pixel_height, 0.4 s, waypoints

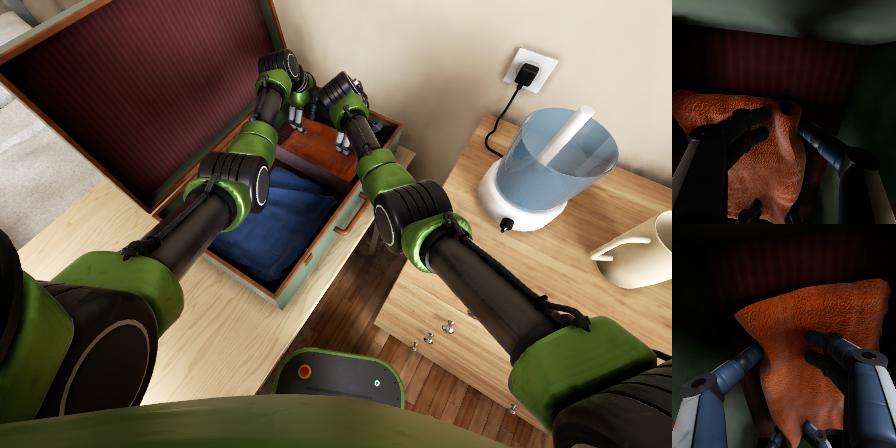R 44 712 636, -1 100 2, -54 1 -84, 43, tips 0 -31 145, 12 29 147, -12 29 146. L -90 714 720, 2 100 -1, 54 0 84, 29, tips 0 24 145, 12 -22 146, -12 -23 146. Base. Head 8 62. Camera 761, 0 89 47, 100 0 0

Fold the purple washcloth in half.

R350141057500500500501t500500500i500500499m500501500 L305119056500500500499t500500500i500500500m500500501 B500500500
